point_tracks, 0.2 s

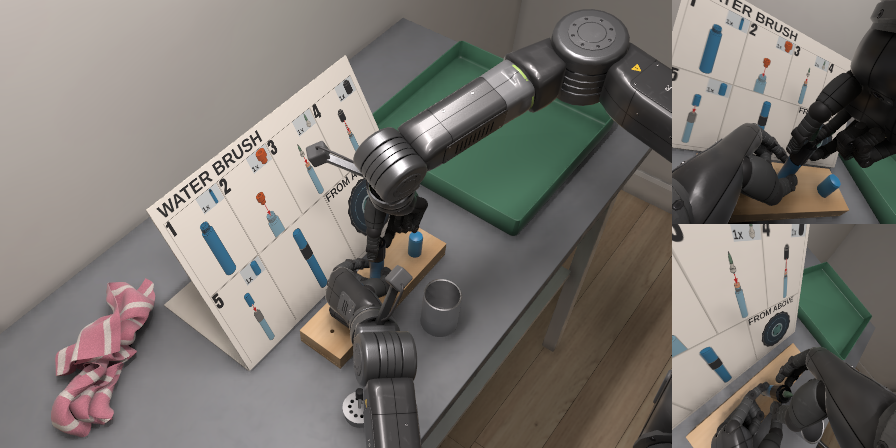R 62 31 1122, -14 82 56, 35 -48 80, 28, tips 15 26 124, 24 67 125, 6 69 125, -10 42 56, -22 42 51. L 59 70 1157, 43 -26 86, 87 36 -33, 8, tips 17 -30 124, 17 -61 126, 6 -45 63, -10 -43 56, -22 -42 51. Camera 1008, -2 -64 -76
0: (390.9, 175.4, 1.055)
1: (371.3, 252.3, 1.103)
2: (381.0, 236.1, 1.141)
3: (0.015, 0.026, 0.124)
4: (0.024, 0.067, 0.125)
5: (0.006, 0.069, 0.125)
6: (-0.010, 0.042, 0.056)
7: (-0.022, 0.042, 0.051)
10: (339.9, 295.3, 1.053)
11: (381.2, 272.1, 1.152)
12: (365.3, 265.2, 1.161)
13: (0.017, -0.030, 0.124)
14: (0.017, -0.061, 0.126)
15: (0.006, -0.045, 0.063)
16: (-0.010, -0.043, 0.056)
17: (-0.022, -0.042, 0.051)

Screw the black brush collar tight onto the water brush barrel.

0: (376.9, 173.0, 1.059)
1: (378.9, 254.3, 1.099)
2: (372.4, 234.5, 1.145)
3: (0.015, 0.022, 0.124)
4: (0.023, 0.071, 0.125)
5: (0.006, 0.072, 0.125)
6: (-0.010, 0.042, 0.061)
7: (-0.022, 0.041, 0.055)
10: (339.8, 295.2, 1.053)
11: (378.9, 271.1, 1.153)
12: (367.4, 266.1, 1.160)
13: (0.019, -0.049, 0.118)
14: (0.019, -0.040, 0.117)
16: (-0.011, -0.043, 0.056)
